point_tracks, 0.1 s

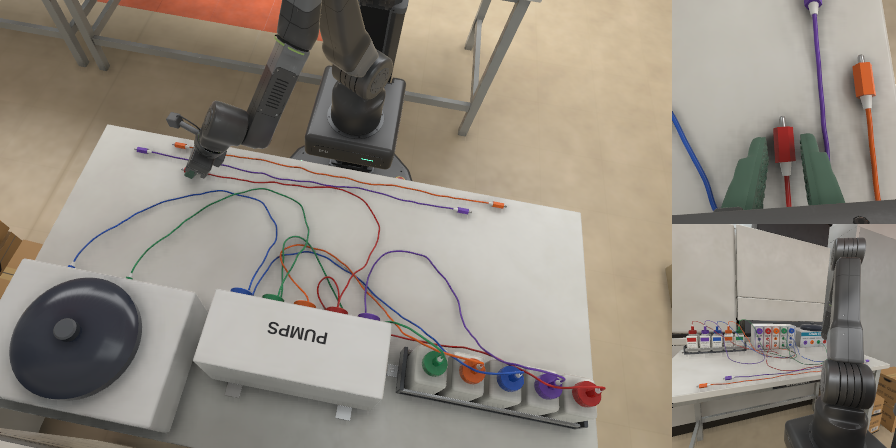R -348 -135 1123, -54 31 78, 16 -87 46, 24. Base. Camera 972, 6 -46 -89
0: (207.2, 145.0, 1.029)
1: (188.3, 174.6, 1.113)
2: (193.9, 159.7, 1.133)
base: (0.000, 0.000, 0.000)

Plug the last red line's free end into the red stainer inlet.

0: (206.8, 145.5, 1.032)
1: (187.9, 175.0, 1.116)
2: (193.5, 160.1, 1.136)
